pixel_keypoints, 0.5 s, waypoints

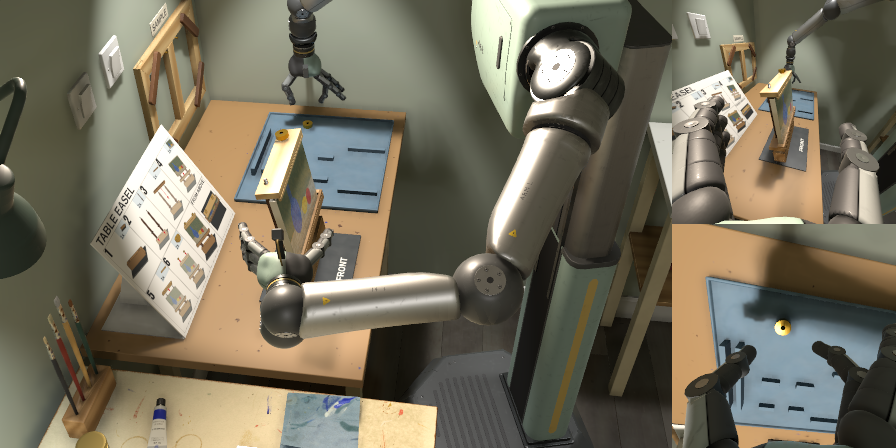R -84 -359 2160, 3 76 65, 100 -8 5, 65, tips 0 -42 144, 23 103 129, 0 41 146, -23 103 129. L -89 25 1332, -5 -54 84, 100 -5 3, 126, tips 0 76 145, 23 -74 147, 0 -74 147, -23 -74 147. Base. Camera 1249, -3 -75 -66

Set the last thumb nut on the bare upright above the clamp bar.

R468264504454321504487317505t500500500i500500500m500500500r500500500 L449579500490516500408522500 B500500500
